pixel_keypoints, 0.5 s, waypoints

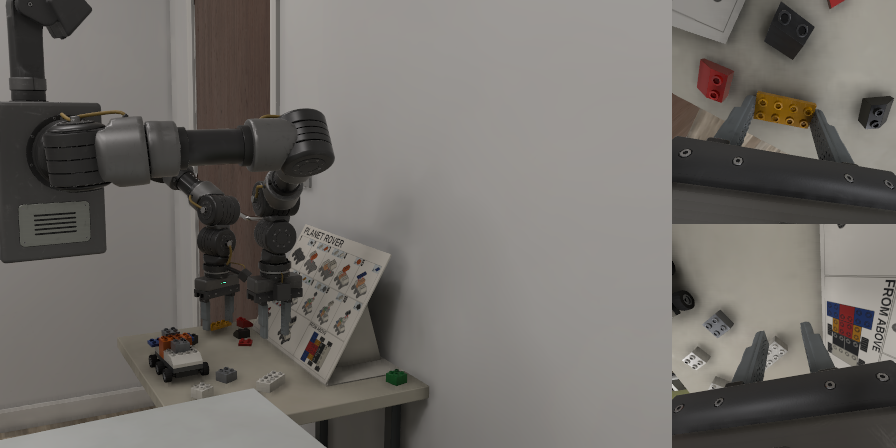R -132 229 1545, -2 99 16, 86 -7 51, 39. L -299 248 1820, -1 99 17, -64 12 -76, 63. Base. Camera 571, 1 -99 -16

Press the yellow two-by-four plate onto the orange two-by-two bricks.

R438576500426660500450654500 L355550395342630400370623391 B500500500
